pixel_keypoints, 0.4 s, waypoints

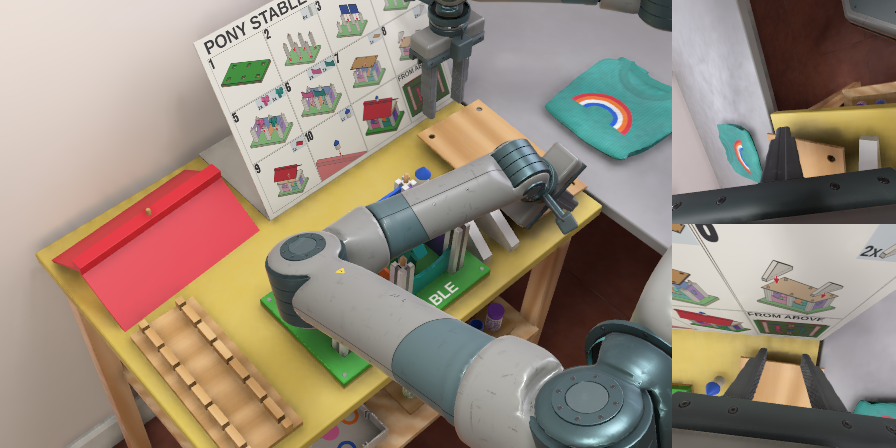R 192 -218 1638, 4 67 74, 80 -47 38, 56. L 378 -35 1488, 49 15 86, -63 74 23, 0. Base. Camera 1908, 0 -63 -78

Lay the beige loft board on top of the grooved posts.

R608259515590351514620324514 L703463518 B500500500
